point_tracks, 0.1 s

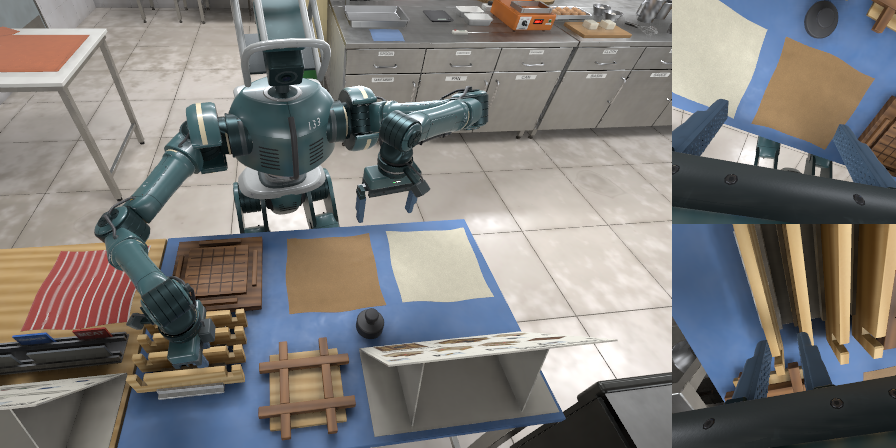R -273 266 755, 1 66 75, -15 -74 66, 28. L 111 -29 835, -4 69 72, -95 19 -23, 110. Base. Camera 862, 4 -69 -72
0: (183.0, 326.2, 0.665)
1: (200.9, 364.6, 0.739)
2: (202.9, 341.6, 0.771)
10: (392.2, 168.2, 0.748)
11: (357.1, 215.6, 0.820)
12: (410.0, 205.3, 0.850)
base: (0.000, 0.000, 0.000)

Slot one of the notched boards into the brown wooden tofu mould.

0: (184.4, 333.8, 0.657)
1: (197.8, 373.7, 0.728)
2: (200.9, 350.2, 0.761)
10: (392.1, 168.2, 0.748)
11: (357.0, 215.6, 0.820)
12: (409.9, 205.3, 0.850)
